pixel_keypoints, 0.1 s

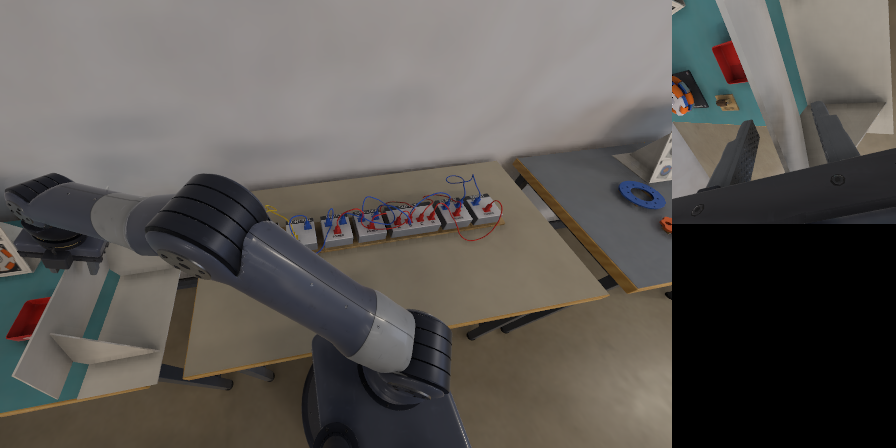R -561 94 535, -49 59 64, 85 17 49, 50. Base. Head -10 54. Camera 770, 0 -59 -81

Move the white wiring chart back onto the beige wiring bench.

R229518499231563518250564482 E501500
